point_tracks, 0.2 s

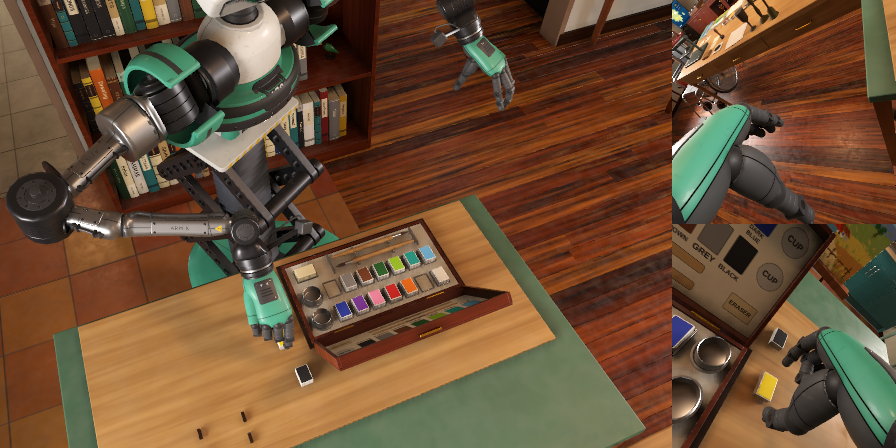R -105 196 1137, -1 62 79, 38 73 -57, 36, tips 15 11 124, 15 81 125, 7 44 74, -10 40 66, -21 39 59. L 335 -300 1408, 1 61 79, -82 -45 36, 96, tips 15 12 123, 21 -106 124, 4 -106 125, -13 -107 122, -28 -104 102. Base. Camera 1075, 0 -61 -79
0: (274.9, 293.8, 1.042)
1: (274.4, 315.1, 1.153)
2: (284.3, 339.7, 1.121)
3: (0.015, 0.011, 0.124)
4: (0.015, 0.081, 0.125)
5: (0.007, 0.044, 0.074)
6: (-0.010, 0.040, 0.066)
7: (-0.021, 0.039, 0.059)
10: (488.5, 51.1, 1.313)
11: (456.4, 85.1, 1.428)
12: (501.3, 103.7, 1.387)
13: (0.015, 0.012, 0.123)
14: (0.021, -0.106, 0.124)
15: (0.004, -0.106, 0.125)
16: (-0.013, -0.107, 0.122)
17: (-0.028, -0.104, 0.102)
base: (0.000, 0.000, 0.000)

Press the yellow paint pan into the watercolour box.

0: (274.8, 295.1, 1.045)
1: (274.5, 316.3, 1.156)
2: (284.1, 340.7, 1.124)
3: (0.015, 0.012, 0.124)
5: (0.007, 0.043, 0.074)
6: (-0.010, 0.040, 0.065)
10: (488.6, 51.2, 1.313)
11: (456.5, 85.2, 1.429)
12: (501.4, 103.8, 1.387)
